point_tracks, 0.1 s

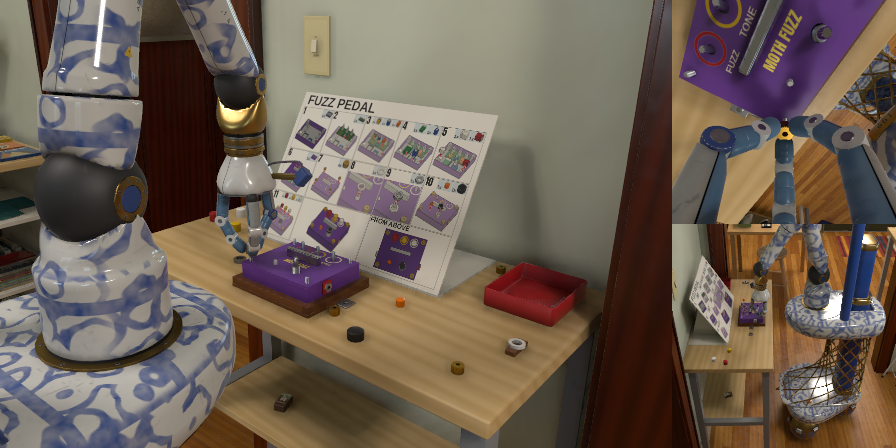R -136 32 980, 1 94 35, -66 27 -70, 10, tips 0 -12 146, 12 7 146, -11 7 146. Base. Camera 432, 0 -94 -34
0: (244.8, 170.2, 0.938)
1: (256.4, 240.6, 0.991)
2: (242.2, 246.1, 0.970)
3: (0.000, -0.012, 0.146)
4: (0.012, 0.007, 0.146)
5: (-0.011, 0.007, 0.146)
base: (0.000, 0.000, 0.000)

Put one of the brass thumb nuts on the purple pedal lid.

0: (246.2, 172.2, 0.940)
1: (254.7, 243.6, 0.988)
2: (245.2, 247.1, 0.974)
3: (0.000, -0.006, 0.144)
4: (0.003, 0.002, 0.142)
5: (-0.003, 0.003, 0.143)
